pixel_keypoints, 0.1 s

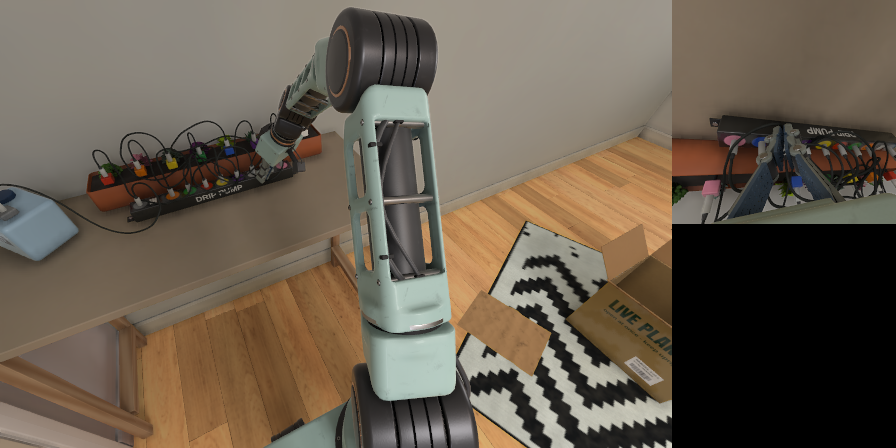R -206 -138 852, -45 38 81, -54 61 -58, 3. Base. Camera 1347, 0 -70 -71

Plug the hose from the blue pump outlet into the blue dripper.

R431396480425427486421431493
